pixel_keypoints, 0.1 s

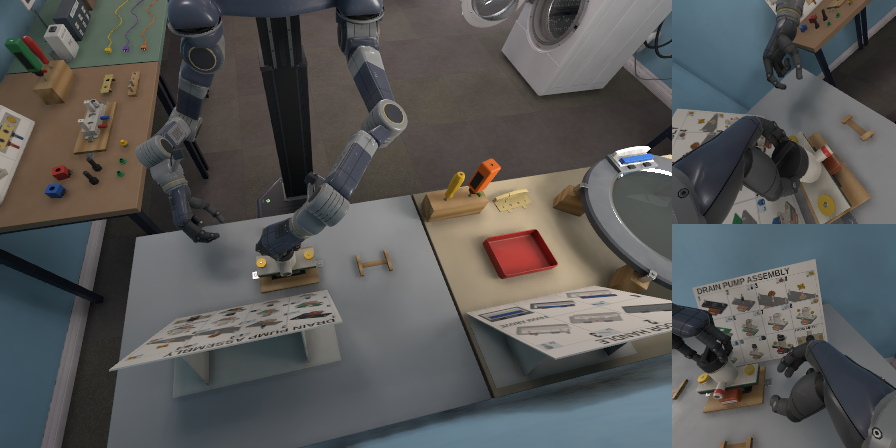R -319 9 809, 70 46 55, -18 85 -49, 35, tips 14 22 124, 24 71 125, 6 72 125, -10 40 66, -21 39 59. L -138 63 783, -4 51 86, 99 -8 9, 51, tips 15 -14 124, 24 -80 125, 6 -80 125, -10 -43 56, -22 -42 51. Base. Camera 863, 3 -50 -86

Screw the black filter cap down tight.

R336470500385489502377519497t500500500i500501501m500501500r500501500l500500499 L440500500462533500431536499t500504500i500496500m500497500r500500500l501501501 B500500500
